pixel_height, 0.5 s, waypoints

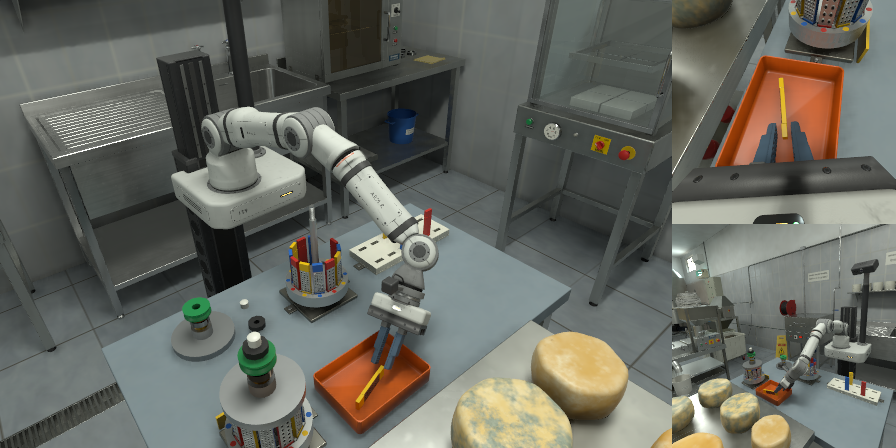R 66 732 638, -37 74 -56, -84 -1 54, 18. Base. Camera 777, -2 54 84, 100 4 0

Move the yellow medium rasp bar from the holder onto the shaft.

R383344082505490498500 B500500500
